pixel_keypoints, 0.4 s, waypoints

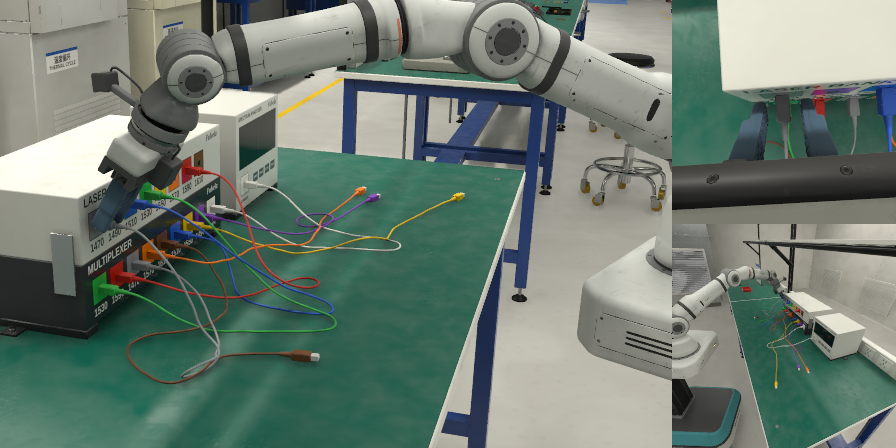R -281 -10 1152, -51 76 40, 26 -30 92, 28. Base. Camera 521, 3 -95 -32

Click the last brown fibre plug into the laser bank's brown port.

R351321498302455479306438481
